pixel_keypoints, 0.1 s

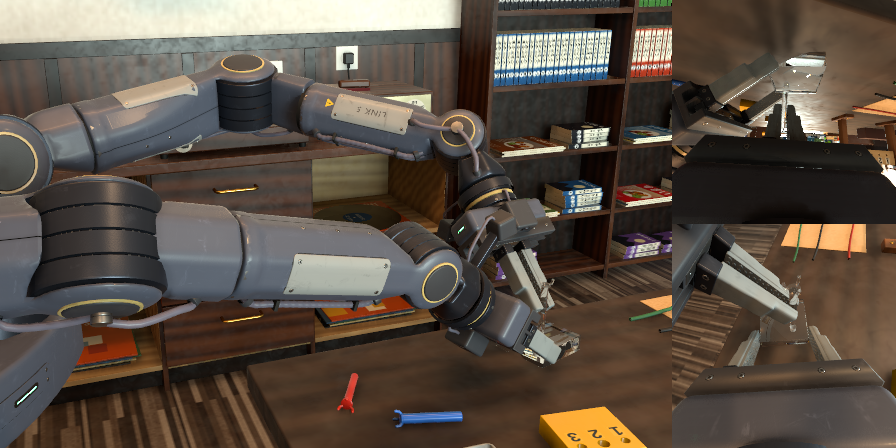R 217 135 880, 62 43 66, 62 24 -74, 70. L 233 90 874, 34 86 -37, 88 -15 45, 7. Camera 431, -1 -95 -32

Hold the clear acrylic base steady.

R632615500657653496711689504 L656482500705612498692617502
